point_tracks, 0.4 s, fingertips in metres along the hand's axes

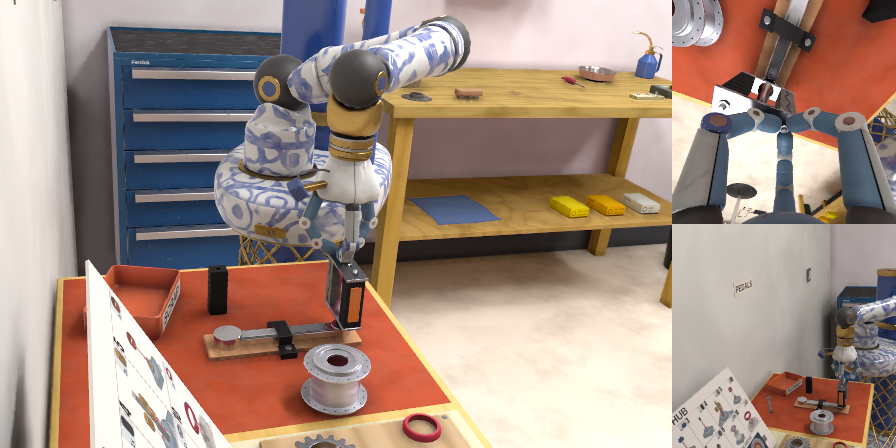R 6 44 1024, -9 92 38, -21 -39 89, 8, tips 0 -12 133, 11 5 133, -9 7 133. Base. Camera 555, 9 -92 -39
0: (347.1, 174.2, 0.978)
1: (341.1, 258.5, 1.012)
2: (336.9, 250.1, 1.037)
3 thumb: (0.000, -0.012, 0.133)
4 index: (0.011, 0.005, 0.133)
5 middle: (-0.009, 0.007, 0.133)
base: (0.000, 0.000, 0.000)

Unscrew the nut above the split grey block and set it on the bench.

0: (347.1, 175.5, 0.979)
1: (340.5, 258.6, 1.016)
2: (337.5, 252.4, 1.034)
3 thumb: (0.000, -0.006, 0.129)
4 index: (0.002, 0.001, 0.127)
5 middle: (-0.002, 0.001, 0.127)
